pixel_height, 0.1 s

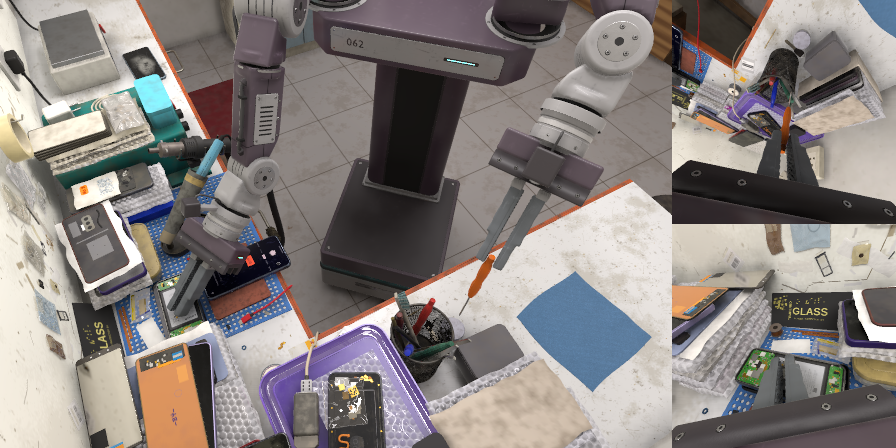R -266 719 327, -50 57 -66, -80 0 60, 7. L 193 492 291, -41 71 -58, 82 0 -57, 11. Camera 757, 0 82 57, 100 0 0

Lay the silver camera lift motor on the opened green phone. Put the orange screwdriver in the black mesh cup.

R178305037500500500513 L484261255503502499489
